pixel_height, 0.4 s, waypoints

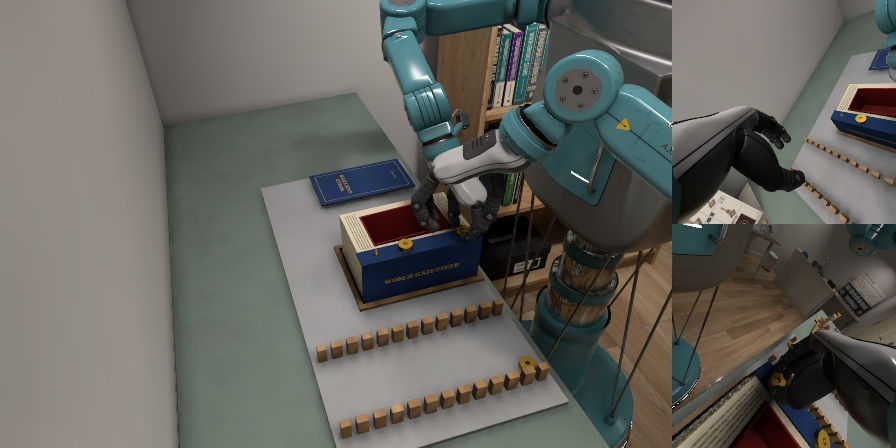R 194 618 725, 0 100 1, 49 1 -87, 17, tips 14 30 124, 24 63 125, 6 62 124. L 133 437 527, 0 100 0, 99 0 -16, 46, tips 15 -16 124, 24 -77 125, 7 -77 125. Base. Camera 748, -3 64 77, 100 5 0

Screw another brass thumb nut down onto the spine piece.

R462226130499552499485t504519494i498490497m500494498 L457220311500501500499t500500500i500500500m500499500 B500500500
